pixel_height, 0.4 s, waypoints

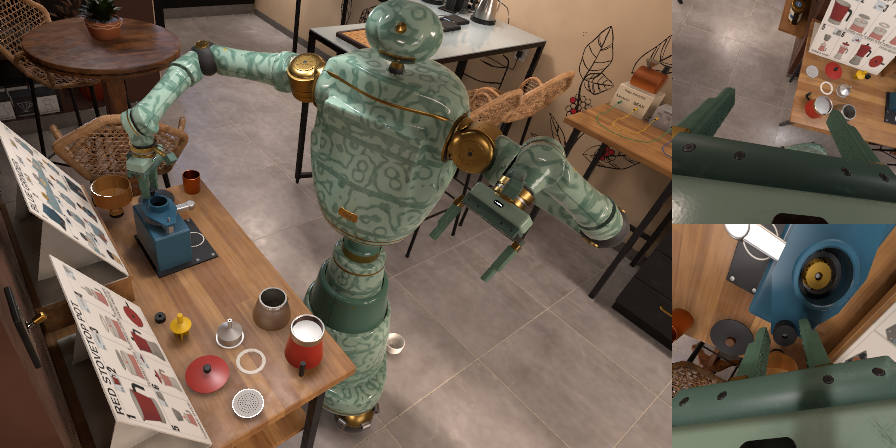R -408 826 1063, 0 100 0, -18 0 -98, 36. L 301 541 610, -53 75 -40, -64 -4 77, 110. Base. Camera 1005, 9 63 77, 99 -14 0

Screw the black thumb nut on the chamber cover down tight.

R149189179500394501500 L460253463 B500500500
